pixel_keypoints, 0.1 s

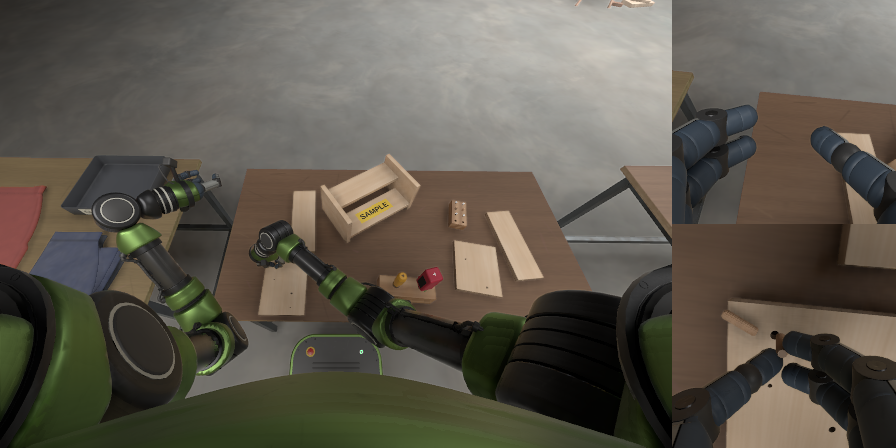R -225 145 891, 6 44 90, 98 -20 3, 0, tips 0 -9 146, 12 8 147, -12 5 146. L -368 -131 684, 0 -49 87, 100 0 0, 35, tips 0 27 146, 12 -26 147, -12 -26 147. Base. Head 0 60. Camera 909, 0 -50 -87

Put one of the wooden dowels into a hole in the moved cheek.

R426542501432559500441557501t500504498i500495498m500500500 L345454500379429500359429500t500500500i500500500m500500500 B500500500 E499500
